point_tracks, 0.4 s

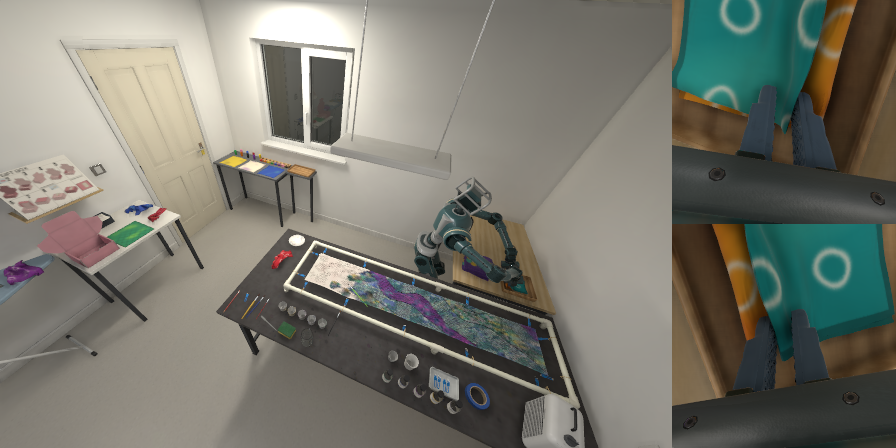R 1335 463 1705, 39 61 69, 87 -1 -49, 14. L 1373 409 1774, 17 94 30, -88 1 48, 14. Base. Camera 2221, 6 -75 -66
0: (512.8, 276.7, 1.623)
1: (507.5, 283.5, 1.714)
2: (513.1, 284.1, 1.697)
10: (509.2, 261.3, 1.738)
11: (505.6, 274.5, 1.783)
12: (511.0, 274.9, 1.766)
base: (0.000, 0.000, 0.000)

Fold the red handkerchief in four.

0: (514.4, 276.6, 1.617)
1: (507.1, 283.1, 1.712)
2: (512.6, 283.9, 1.698)
10: (510.5, 261.0, 1.734)
11: (505.1, 274.0, 1.782)
12: (510.4, 274.7, 1.768)
